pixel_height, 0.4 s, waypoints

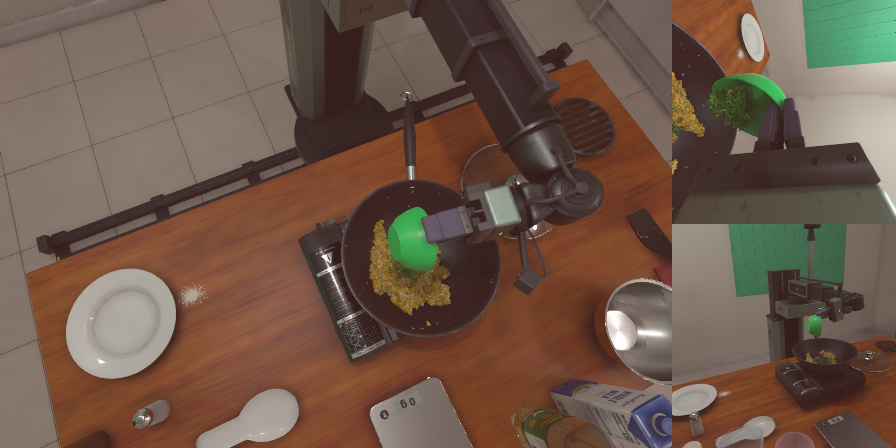R 157 488 143, -95 24 -19, -24 -97 -5, 6. Camera 840, 3 96 29, 100 -4 0

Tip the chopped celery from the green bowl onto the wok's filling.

R423238304500500500494
